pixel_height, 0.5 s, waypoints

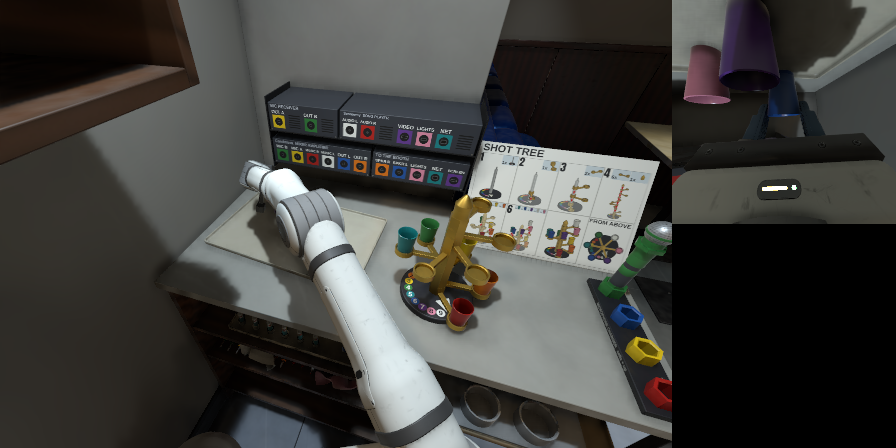R -207 541 888, 4 58 82, -100 0 5, 43. Base. Head -6 39. Camera 621, 0 63 77, 100 0 0

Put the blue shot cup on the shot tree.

R273177152500524499495 B500500500
